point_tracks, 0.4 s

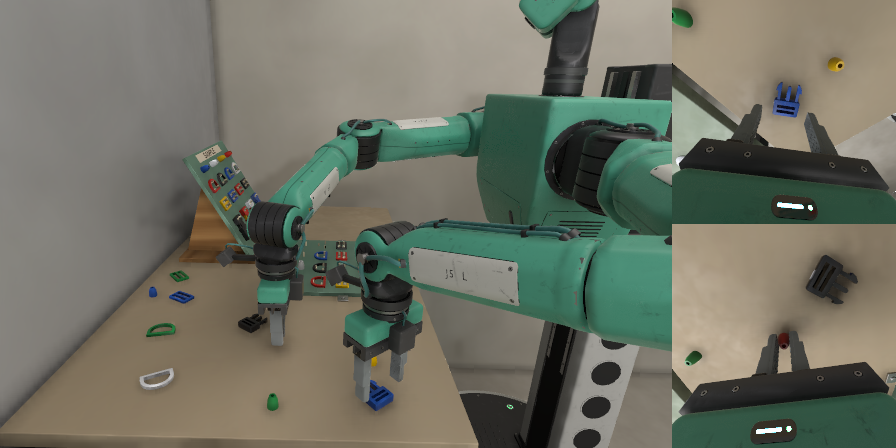R -104 198 729, -2 95 32, 1 -32 95, 16. L 65 232 599, -3 94 33, 79 -18 59, 59. Base. Camera 453, 2 -94 -33
0: (275.7, 272.6, 0.690)
1: (275.8, 339.0, 0.712)
2: (278.7, 327.5, 0.746)
10: (384.5, 308.8, 0.559)
11: (397.8, 369.3, 0.622)
12: (358.9, 391.5, 0.575)
base: (0.000, 0.000, 0.000)

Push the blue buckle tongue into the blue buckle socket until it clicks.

0: (281.7, 234.0, 0.740)
1: (282.2, 295.2, 0.769)
2: (283.6, 290.1, 0.788)
10: (384.9, 307.9, 0.560)
11: (398.1, 368.4, 0.623)
12: (359.3, 390.5, 0.576)
